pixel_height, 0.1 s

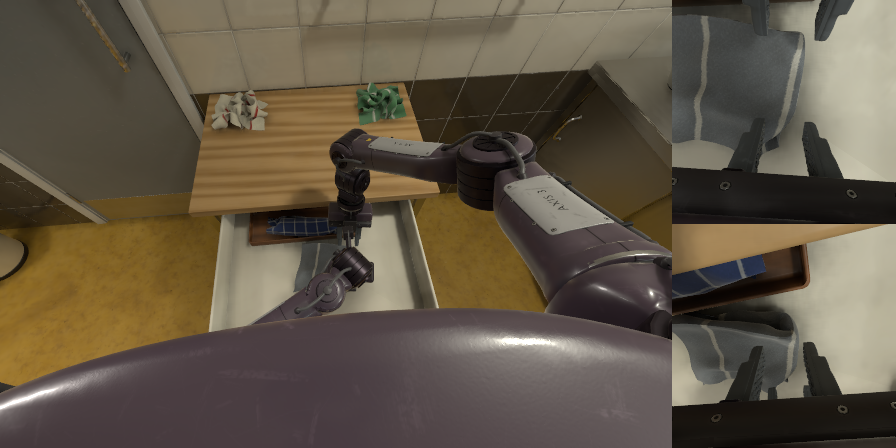R 35 716 331, -2 94 -34, 100 1 -3, 36. L 33 729 236, 1 97 25, 100 0 -4, 36. Base. Camera 787, 0 88 47, 100 0 0

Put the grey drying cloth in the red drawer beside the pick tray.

R347240069 L347274056 B500500500
